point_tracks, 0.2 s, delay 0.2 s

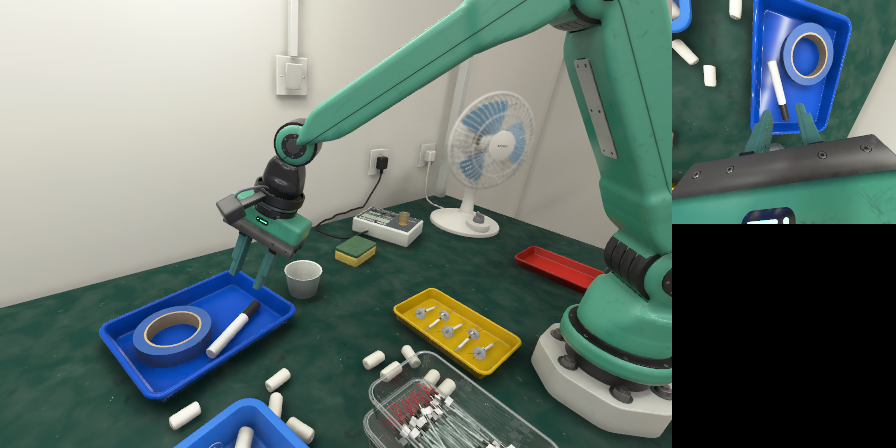R -134 76 514, -40 82 41, -87 -48 12, 32. Camera 409, 6 -91 -41
0: (272.9, 206.7, 0.464)
1: (261.9, 280.8, 0.510)
2: (233.5, 263.7, 0.517)

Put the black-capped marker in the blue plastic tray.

0: (274.2, 203.8, 0.462)
1: (262.5, 278.3, 0.508)
2: (233.9, 261.0, 0.514)
